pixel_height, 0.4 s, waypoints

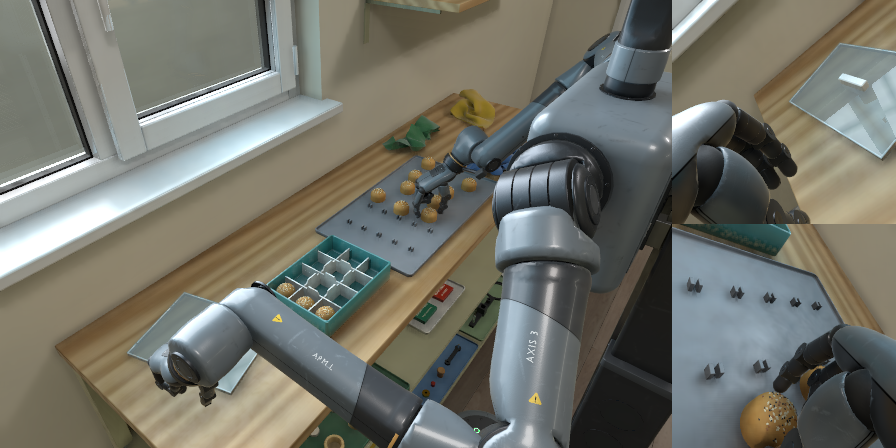R 250 770 1117, 0 100 1, -100 0 -10, 31, tips 17 14 124, 26 79 125, 6 43 75, -13 40 66. L -222 633 446, 0 100 0, 77 0 -64, 29, tips 17 -24 123, 26 -70 125, 6 -70 124, -13 -40 67. Base. Camera 801, -1 59 81, 100 1 0

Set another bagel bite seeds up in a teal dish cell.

R428209030500500500495t500506500i499495500m500500500r500500500 L195388168500500500501t500500500i500500499m500500500r500500500 B500500500
